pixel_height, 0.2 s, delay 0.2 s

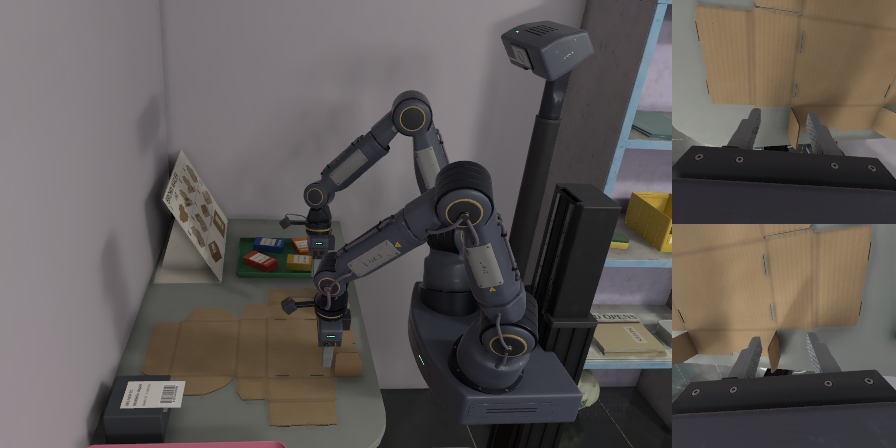R 3 797 1347, 2 98 -20, -9 20 97, 56. L 33 797 1036, -2 98 20, -9 -20 97, 57. Base. Camera 908, 3 43 90, 100 -7 0

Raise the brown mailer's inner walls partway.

R298270079514500502500 L306385080485500499500 B500500500
